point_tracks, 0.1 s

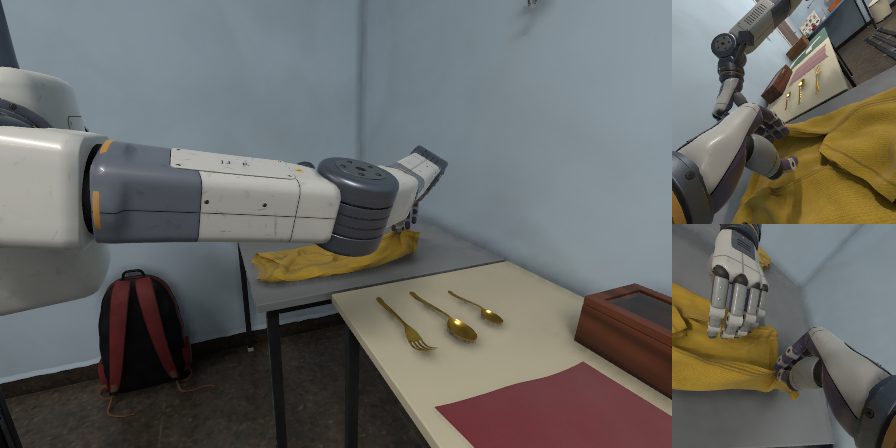R 155 8 859, 5 86 51, -13 -50 86, 0, tips 14 40 125, 22 49 125, 3 49 126, -12 47 122, -28 49 109. L 26 34 882, 35 94 0, -55 20 81, 37, tips 15 -21 124, 21 -73 126, 4 -73 126, -12 -73 122, -27 -76 109. Camera 1142, 0 -95 -31
0: (398.6, 182.2, 0.798)
1: (397.5, 228.0, 0.850)
2: (395.3, 224.0, 0.867)
3: (0.014, 0.040, 0.125)
4: (0.022, 0.049, 0.125)
5: (0.003, 0.049, 0.126)
6: (-0.012, 0.047, 0.122)
7: (-0.028, 0.049, 0.109)
10: (328.8, 192.6, 0.882)
11: (338.9, 237.8, 0.906)
12: (351.6, 234.0, 0.859)
13: (0.015, -0.021, 0.124)
14: (0.021, -0.073, 0.126)
15: (0.004, -0.073, 0.126)
16: (-0.012, -0.073, 0.122)
17: (-0.027, -0.076, 0.109)

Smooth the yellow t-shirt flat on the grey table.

0: (398.6, 182.3, 0.798)
1: (397.6, 228.1, 0.850)
2: (395.4, 224.1, 0.867)
3: (0.019, 0.072, 0.109)
4: (0.019, 0.031, 0.117)
5: (0.005, 0.038, 0.120)
7: (-0.028, 0.050, 0.109)
10: (327.0, 195.8, 0.879)
11: (337.9, 241.2, 0.899)
12: (350.4, 236.8, 0.853)
15: (0.004, -0.073, 0.125)
16: (-0.012, -0.074, 0.122)
